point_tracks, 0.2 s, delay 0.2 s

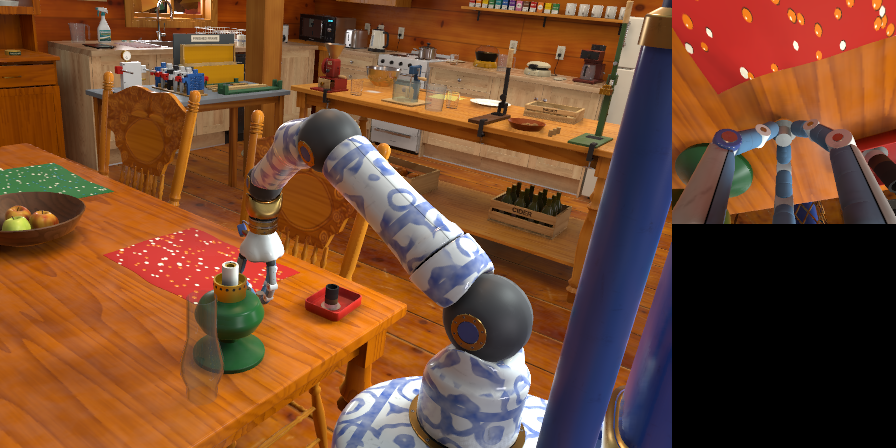R -163 150 1252, -8 93 36, 99 4 12, 19, tips 0 -16 147, 15 9 147, -16 9 147. Base. Camera 654, 8 -93 -37
0: (261.2, 241.5, 1.208)
1: (250.1, 292.4, 1.249)
2: (268.1, 292.9, 1.254)
3: (0.000, -0.016, 0.147)
4: (0.015, 0.009, 0.147)
5: (-0.016, 0.009, 0.147)
base: (0.000, 0.000, 0.000)

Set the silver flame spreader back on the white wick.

0: (260.4, 223.9, 1.184)
1: (252.7, 276.9, 1.224)
2: (264.0, 276.6, 1.230)
3: (0.000, -0.010, 0.144)
4: (0.006, 0.004, 0.142)
5: (-0.008, 0.005, 0.143)
